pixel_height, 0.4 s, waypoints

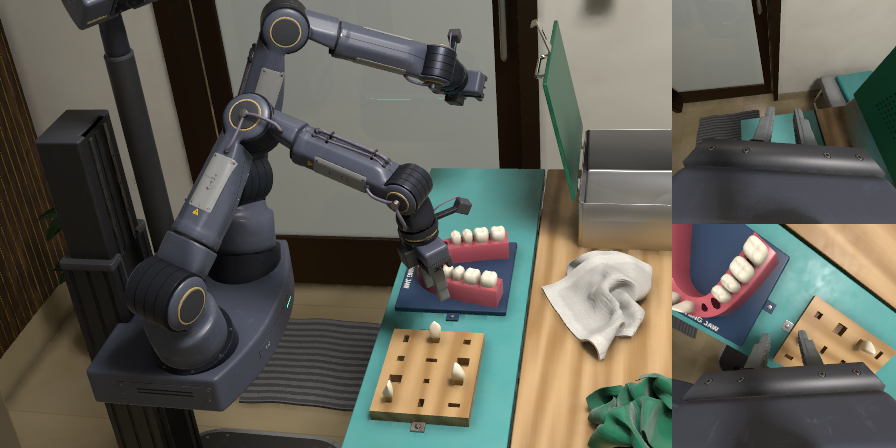R 49 1086 1510, 15 99 7, 39 1 -92, 40. L 179 958 2030, 35 64 68, 89 0 -45, 27. Base. Camera 1195, -6 52 85, 99 12 0

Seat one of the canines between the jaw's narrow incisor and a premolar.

R433303097497551513500 L471094237 B500500500
